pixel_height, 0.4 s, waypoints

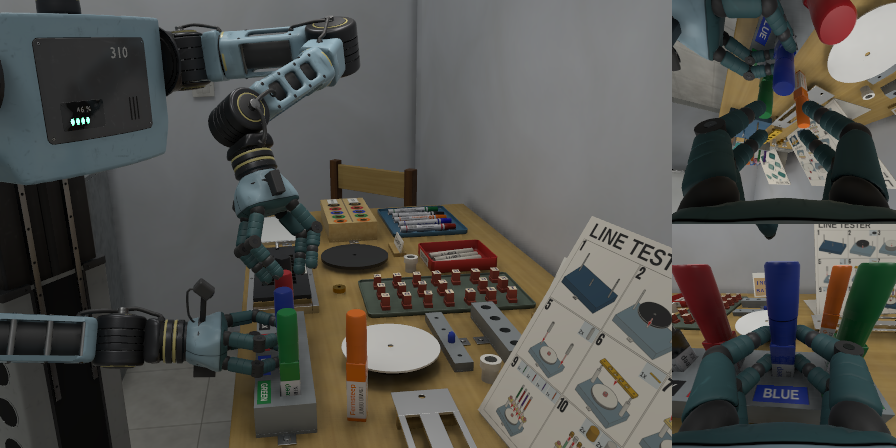R -86 405 769, 98 12 17, 17 0 -98, 19, tips 18 -18 130, 19 17 131, -19 16 130, -19 -18 131. L -73 287 759, 30 86 -41, 81 0 59, 37, tips 19 26 131, 19 -26 131, -19 -27 131, -19 26 131. Base. Camera 487, -1 29 96, 100 2 0

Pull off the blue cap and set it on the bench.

R282341082500500500485t500539475i500448448m500450449r500552448 L289295157500500500499t500500500i500500500m500500500r500500500 B500500500
